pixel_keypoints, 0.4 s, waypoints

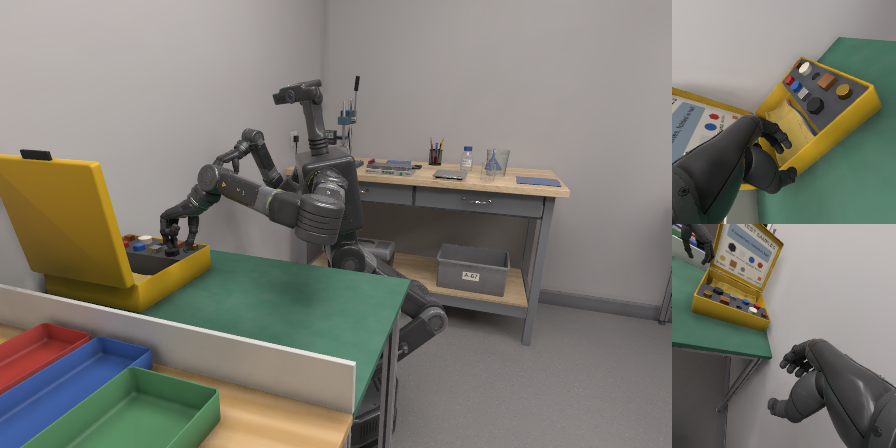R -437 -169 1664, -15 99 5, -72 -8 -69, 48, tips 15 15 124, 21 78 125, 4 79 125, -13 79 121, -27 81 109. L -414 57 1119, -16 97 17, 92 21 -33, 27, tips 15 -26 124, 24 -68 125, 6 -68 125, -10 -40 66, -21 -39 59. Base. Camera 1307, 2 -96 -29

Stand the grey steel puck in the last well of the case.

R393390500398437502380433498t500500500i500500500m500500500r500499500l500499501 L352475452351548446337538456t500503500i499497500m500497500r500500500l500500500 B500500500
